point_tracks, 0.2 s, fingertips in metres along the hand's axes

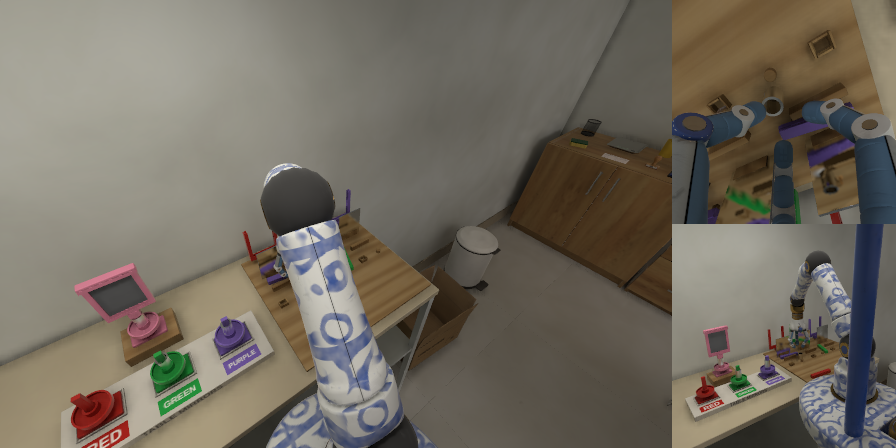R -119 134 859, -1 77 64, -91 -27 32, 37, tips 0 -26 147, 23 13 147, -23 13 146. Base. Camera 1618, 0 -76 -65
0: (291.2, 238.5, 0.782)
1: (303.2, 271.1, 0.850)
2: (286.7, 264.9, 0.868)
3 thumb: (0.000, -0.026, 0.147)
4 index: (0.023, 0.013, 0.147)
5 middle: (-0.023, 0.013, 0.146)
base: (0.000, 0.000, 0.000)

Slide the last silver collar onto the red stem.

0: (296.0, 240.3, 0.800)
1: (307.5, 271.9, 0.868)
2: (291.2, 265.9, 0.886)
5 middle: (-0.023, 0.013, 0.147)
